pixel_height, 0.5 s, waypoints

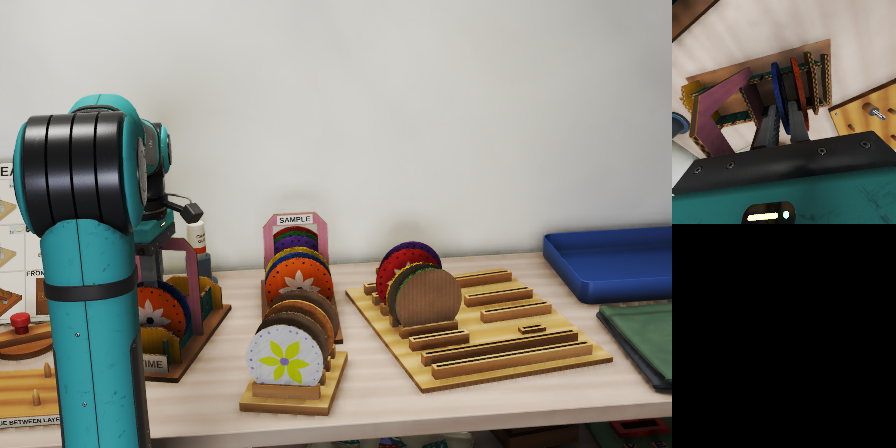R -309 601 1496, 0 100 0, -20 0 -98, 14. Camera 716, -1 32 95, 100 3 0

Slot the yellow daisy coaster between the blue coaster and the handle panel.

R152270142501500500500
